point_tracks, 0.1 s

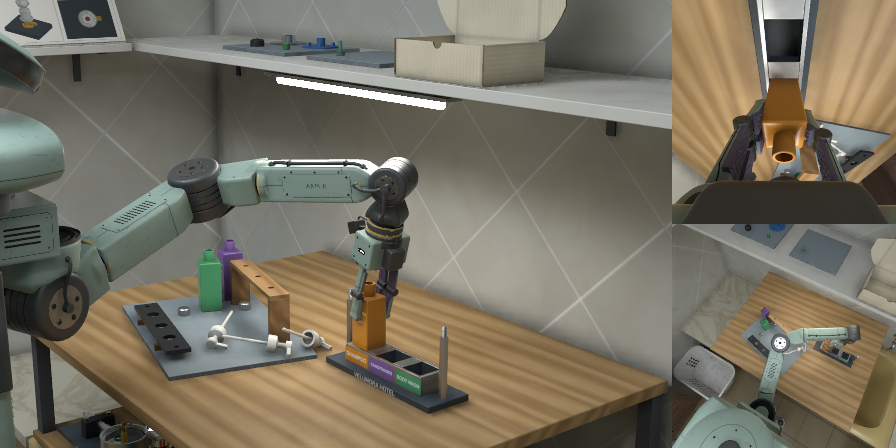R 59 147 1807, -15 89 43, -80 14 -58, 43. Base. Camera 704, 0 -97 -24
0: (379.8, 246.4, 1.755)
1: (382.0, 302.5, 1.825)
2: (354.2, 309.3, 1.789)
base: (0.000, 0.000, 0.000)

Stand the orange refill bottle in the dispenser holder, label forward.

0: (379.2, 249.1, 1.756)
1: (379.2, 305.6, 1.824)
2: (356.0, 311.3, 1.793)
